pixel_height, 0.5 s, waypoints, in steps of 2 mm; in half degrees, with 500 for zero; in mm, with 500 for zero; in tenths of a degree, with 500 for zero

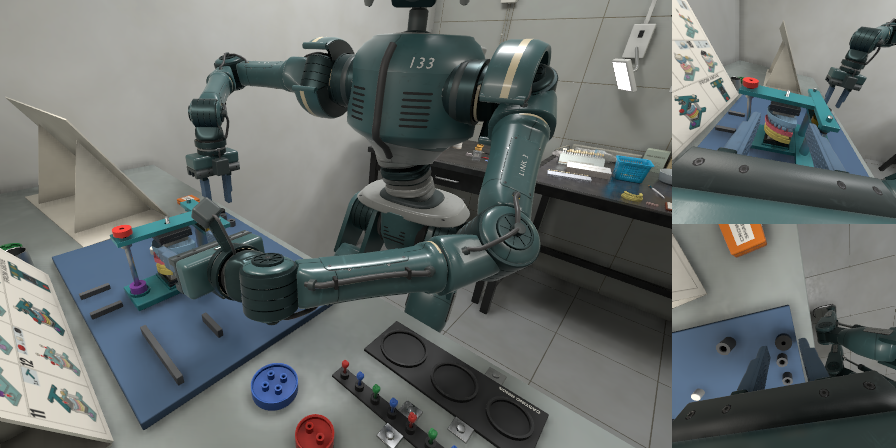R -283 344 783, 0 100 0, 69 0 72, 41. L -214 274 446, -71 17 68, 69 0 72, 63. Base. Camera 1249, 1 46 89, 100 -3 0

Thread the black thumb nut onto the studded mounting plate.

R218208440 L178239483500500500501 B500500500
